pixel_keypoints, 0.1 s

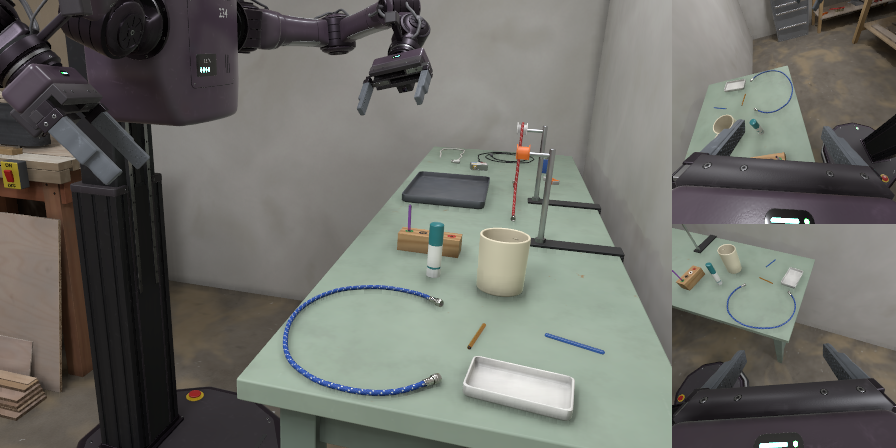R -236 -68 635, 66 71 22, 8 23 -97, 110. L 103 -233 1097, -26 80 -54, -86 7 51, 110. Base. Camera 391, 2 -95 -30

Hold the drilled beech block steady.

R238301496326433475289436463 L570266495526332492591324502 B500500500
